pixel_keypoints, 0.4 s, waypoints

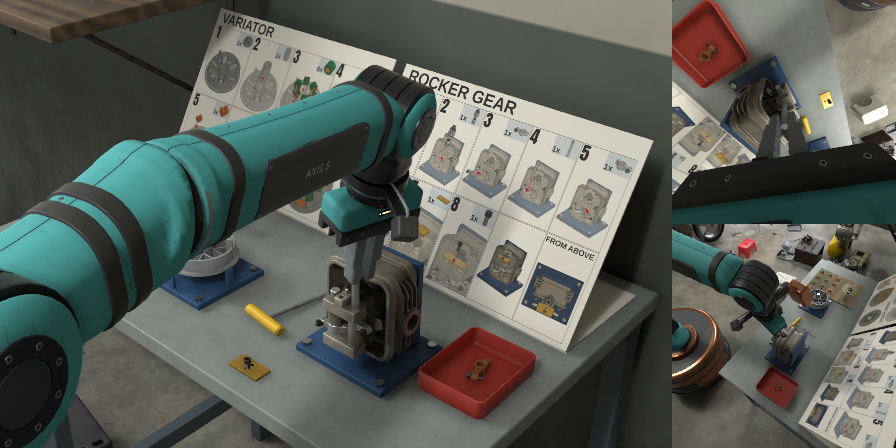R 29 55 1108, -12 77 63, -83 27 -48, 11. Camera 756, 0 -87 -49

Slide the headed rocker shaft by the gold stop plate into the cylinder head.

R537483513529592510516600515
